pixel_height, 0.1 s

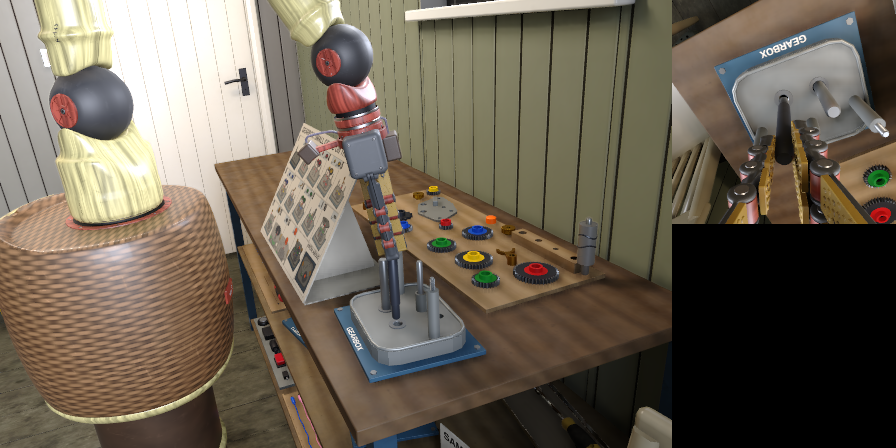R 50 319 724, 17 99 -1, 7 0 100, 14. Base. Camera 494, -4 36 93, 100 10 0

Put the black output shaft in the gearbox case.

R389243175500500500493 B500500500
